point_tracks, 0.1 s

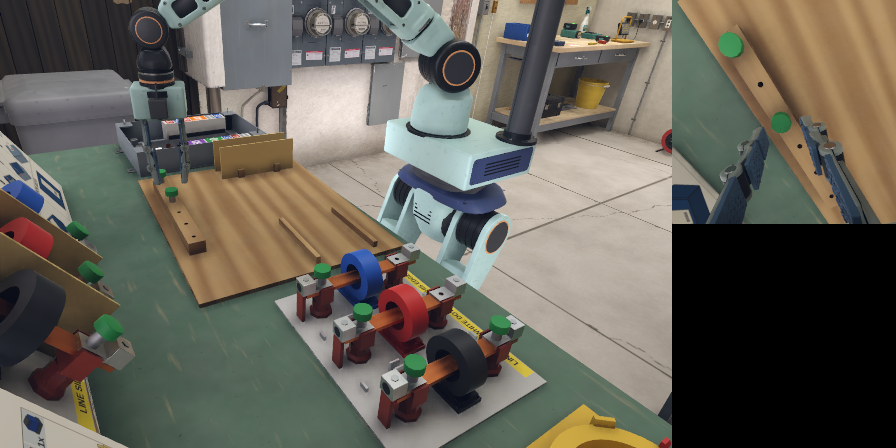R -347 -108 955, -4 87 49, 97 -8 24, 41. Base. Camera 491, 5 -87 -48
0: (161.1, 115.1, 0.897)
1: (153.6, 172.5, 0.948)
2: (184.5, 170.8, 0.963)
base: (0.000, 0.000, 0.000)

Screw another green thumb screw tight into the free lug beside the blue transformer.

0: (160.6, 115.1, 0.900)
1: (152.4, 172.4, 0.950)
2: (183.3, 170.8, 0.966)
